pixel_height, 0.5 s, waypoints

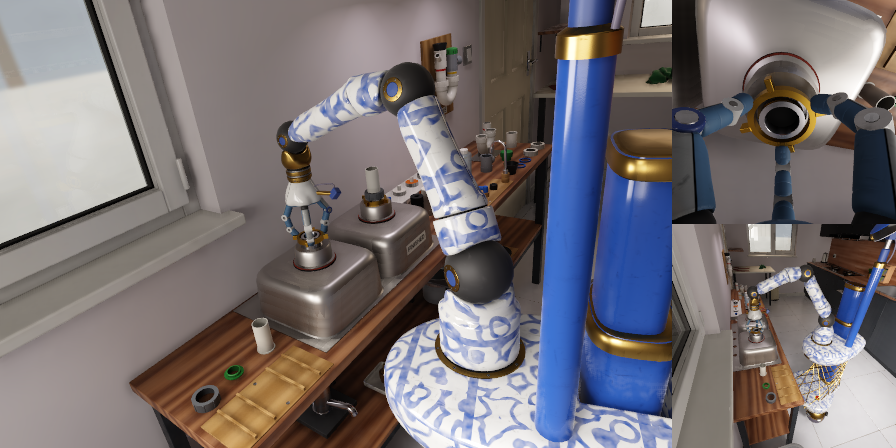R -137 490 1013, -1 100 -1, -81 -1 -59, 64, tips 0 -42 146, 33 18 146, -35 19 146. Base. Camera 688, -6 42 91, 99 14 0

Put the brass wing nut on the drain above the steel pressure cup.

R309234196500518500485t500509499i487494497m515494496 B500500500
